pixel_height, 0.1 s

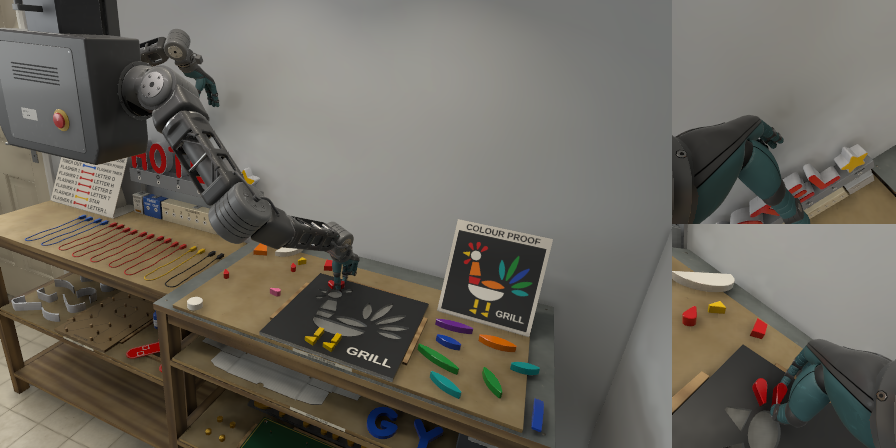R 66 697 1209, 0 100 1, 42 -1 91, 17, tips 15 24 124, 15 68 125, 6 45 63, -10 43 56. L -442 256 1621, 0 100 0, -41 0 -91, 96, tips 15 12 123, 21 -106 124, 4 -106 125, -13 -107 122. Base. Camera 737, 3 38 92, 100 -7 0

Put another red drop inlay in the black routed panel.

R341282040500500500486t500502499i500497499m500500500r500500500 L205104481 B500500500
